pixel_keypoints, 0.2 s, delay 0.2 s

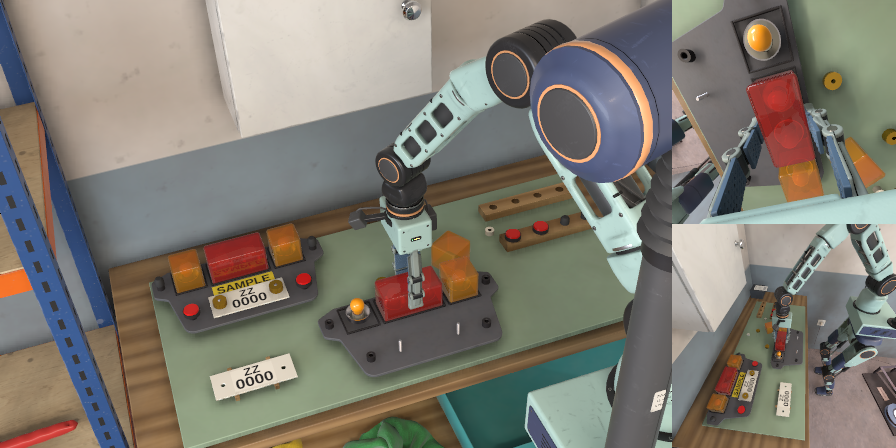R 131 111 1573, 8 76 65, -30 -60 74, 54. Base. Camera 1187, -8 -76 -64

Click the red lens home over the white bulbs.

R570515499579613496563567502 B500500500
